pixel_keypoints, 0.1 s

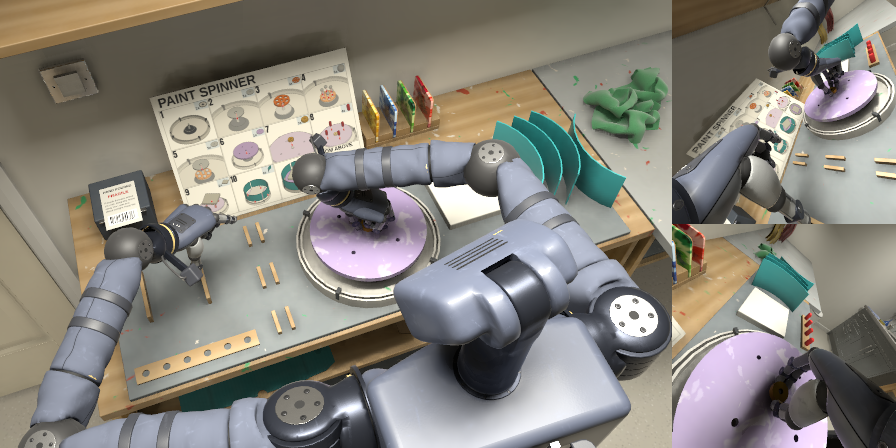R 66 0 1351, 3 58 81, 99 -11 5, 21, tips 15 29 124, 24 65 126, 7 63 125, -10 43 56, -22 42 51. L -224 38 1230, 16 39 91, -51 82 -26, 72, tips 15 13 123, 16 -105 124, 6 -43 74, -10 -40 67, -21 -39 60. Base. Camera 1199, -3 -58 -82

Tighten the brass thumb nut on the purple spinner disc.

R532442500524498501537497500t504514496i499491498m500495498r500500500l500500500 L356491501364562500393497501t500500500i500500500m500500500r500500500l501501501 B500500500
